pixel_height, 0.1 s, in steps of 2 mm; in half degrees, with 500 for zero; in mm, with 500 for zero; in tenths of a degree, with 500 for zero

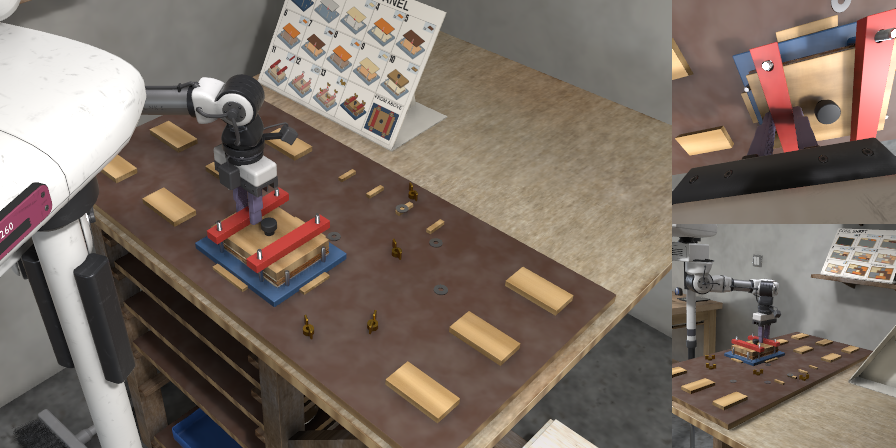R -150 882 1113, 0 100 0, 71 0 -71, 26. Base. Camera 1837, 0 63 77, 100 0 0

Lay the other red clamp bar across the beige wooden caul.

R248212477501500499510 B500500500
